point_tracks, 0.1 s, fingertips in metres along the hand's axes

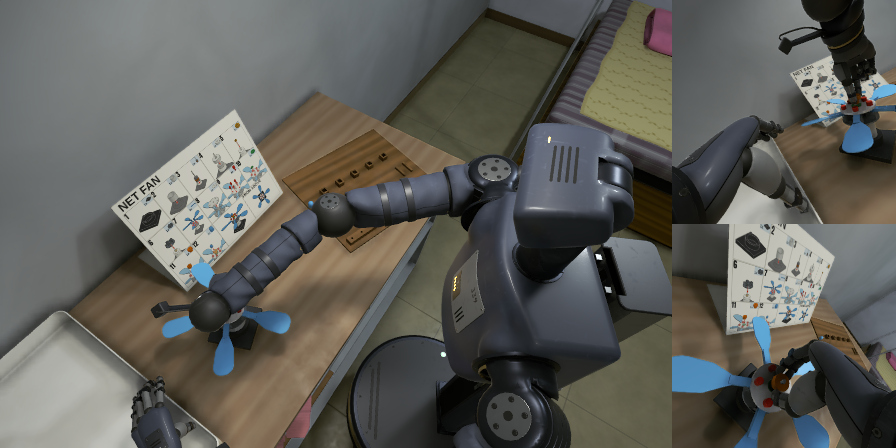R -264 189 990, -5 57 82, -5 -82 56, 23, tips 15 28 124, 24 67 125, 6 67 125, -10 42 56, -22 42 51. L -337 375 862, -14 0 99, 58 81 8, 96, tips 15 12 123, 21 -106 124, 4 -106 125, -13 -107 122, -28 -104 102. Base. Camera 1088, 5 -57 -82
0: (214.7, 279.1, 0.891)
1: (223.4, 310.6, 0.978)
2: (225.3, 293.6, 1.002)
3 thumb: (0.015, 0.028, 0.124)
4 index: (0.024, 0.067, 0.125)
5 middle: (0.006, 0.067, 0.125)
6 ring: (-0.010, 0.042, 0.056)
7 little: (-0.022, 0.042, 0.051)
10: (156.5, 432.1, 0.743)
11: (189.8, 425.2, 0.867)
12: (155.9, 381.8, 0.858)
13 thumb: (0.015, 0.012, 0.123)
14 index: (0.021, -0.106, 0.124)
15 middle: (0.004, -0.106, 0.125)
16 ring: (-0.013, -0.107, 0.122)
17 little: (-0.028, -0.104, 0.102)
base: (0.000, 0.000, 0.000)

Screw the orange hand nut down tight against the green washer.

0: (214.7, 278.5, 0.891)
1: (226.5, 310.5, 0.978)
2: (222.5, 292.5, 1.003)
3 thumb: (0.015, 0.025, 0.124)
4 index: (0.023, 0.070, 0.125)
5 middle: (0.006, 0.070, 0.125)
6 ring: (-0.010, 0.042, 0.057)
7 little: (-0.021, 0.042, 0.051)
10: (156.7, 431.9, 0.743)
11: (189.9, 425.1, 0.867)
12: (156.0, 381.6, 0.857)
